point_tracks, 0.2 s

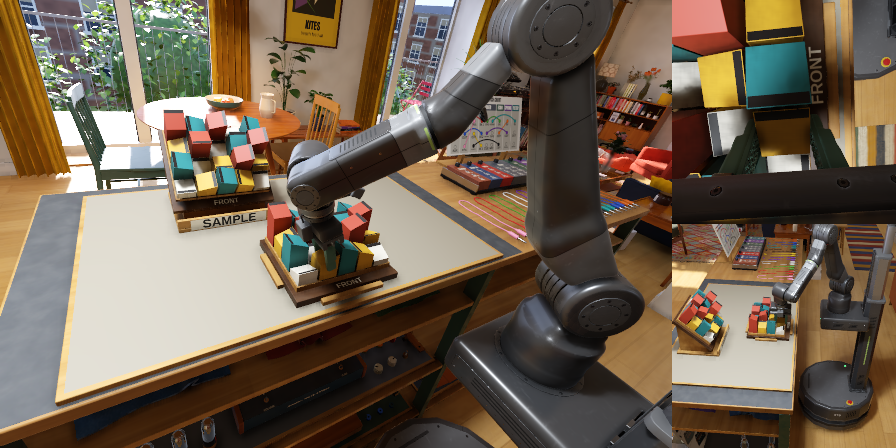R -24 73 709, 9 78 62, 49 51 -71, 43. Base. Camera 515, 14 -85 -51
0: (317.3, 212.6, 0.635)
1: (317.5, 248.4, 0.732)
2: (331.1, 265.2, 0.686)
base: (0.000, 0.000, 0.000)

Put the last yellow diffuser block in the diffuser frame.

0: (316.8, 215.6, 0.638)
1: (318.2, 252.1, 0.731)
2: (329.4, 266.2, 0.694)
